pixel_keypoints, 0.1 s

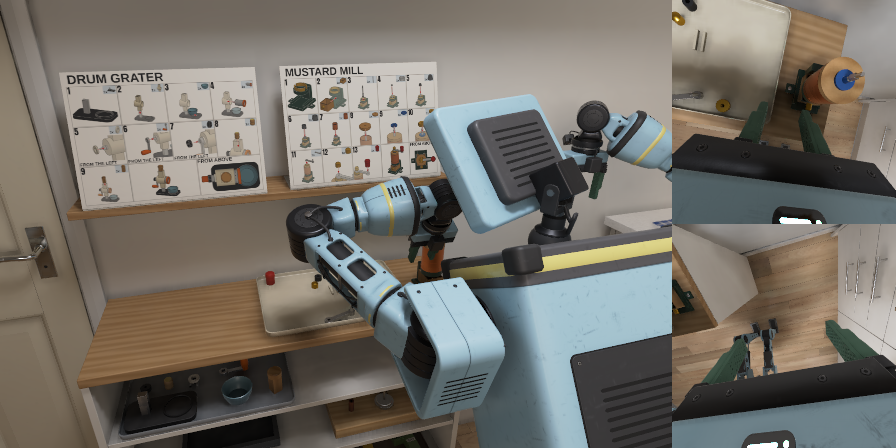R 631 -74 1145, 1 92 40, 97 -11 23, 110. L 221 82 1119, -10 66 75, 97 -11 23, 44. Base. Camera 674, -1 -92 -40

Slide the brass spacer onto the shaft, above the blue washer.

R746391500715461500756454500 L579523504580564502556569502 B500500500
